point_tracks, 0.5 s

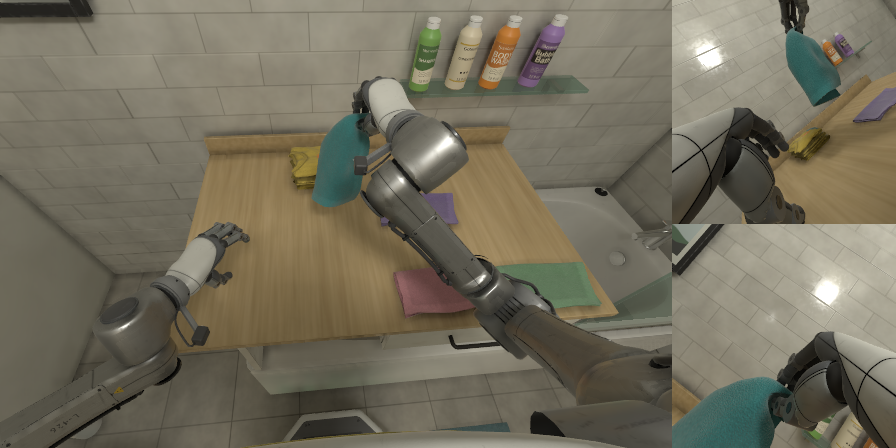R 52 -206 586, -19 -6 98, -18 -98 -9, 5, tips 17 43 133, 25 65 136, 7 63 135, -11 58 131. L -217 71 645, 18 8 98, -29 96 -2, 70, tips 12 -8 134, 25 -94 135, 7 -94 135, -12 -94 131. Base. Head -5 52. Camera 1590, 2 -61 -79
0: (382.8, 95.3, 0.469)
1: (362.8, 123.7, 0.587)
2: (360.6, 110.8, 0.585)
3: (0.017, 0.043, 0.133)
4: (0.025, 0.065, 0.136)
5: (0.007, 0.063, 0.135)
6: (-0.011, 0.058, 0.131)
10: (198.9, 258.0, 0.528)
11: (227.8, 276.2, 0.644)
12: (240.2, 236.2, 0.646)
13: (0.012, -0.008, 0.134)
14: (0.025, -0.094, 0.135)
15: (0.007, -0.094, 0.135)
16: (-0.012, -0.094, 0.131)
base: (0.000, 0.000, 0.000)
head: (-0.085, 0.908)

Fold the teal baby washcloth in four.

0: (382.4, 91.3, 0.462)
1: (362.5, 119.0, 0.581)
2: (360.8, 108.5, 0.579)
3: (0.017, 0.052, 0.130)
4: (0.023, 0.056, 0.132)
5: (0.007, 0.060, 0.133)
6: (-0.011, 0.059, 0.131)
10: (196.2, 258.4, 0.523)
11: (228.0, 274.3, 0.641)
12: (239.9, 234.5, 0.639)
13: (0.012, -0.009, 0.134)
14: (0.025, -0.093, 0.135)
15: (0.007, -0.093, 0.135)
16: (-0.012, -0.093, 0.131)
